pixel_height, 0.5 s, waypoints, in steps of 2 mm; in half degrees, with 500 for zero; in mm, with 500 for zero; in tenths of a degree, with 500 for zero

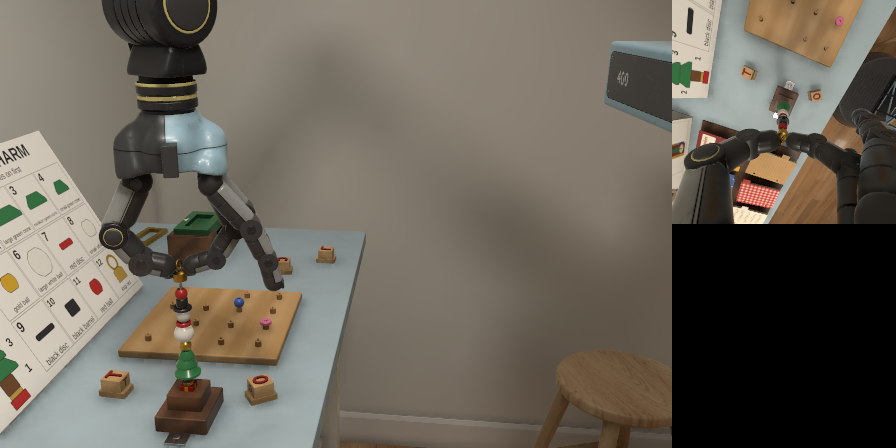R -168 278 682, 0 100 0, 98 0 20, 6, tips 0 -17 158, 30 97 175, 0 12 160, -30 97 175. Base. Camera 1261, 0 31 95, 100 0 0

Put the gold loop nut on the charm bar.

R180276488500500500494t500504498i500498501m500493496r500498501 B500500500
